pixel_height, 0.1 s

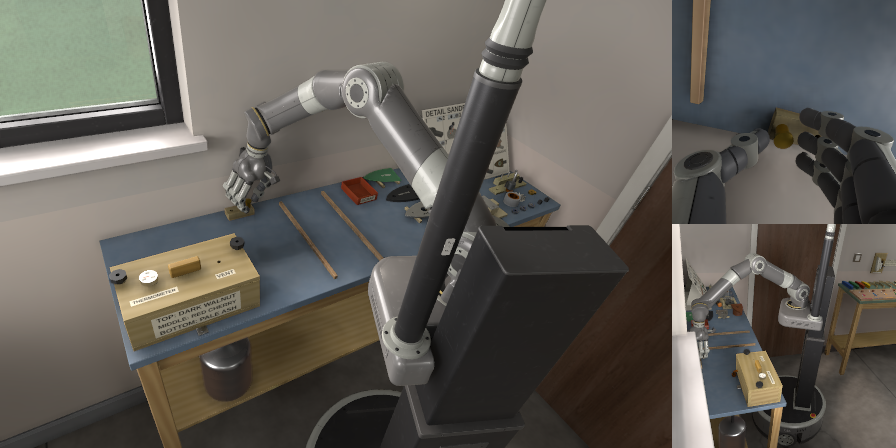R -191 813 1077, -17 99 2, -69 -10 -72, 33, tips 0 -30 175, 30 26 178, 0 27 178, -30 27 178. Base. Camera 866, 7 63 77, 99 -11 0

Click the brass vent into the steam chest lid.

R247200046500500500487t500513496i500493498m500493498r500493498 B500500500
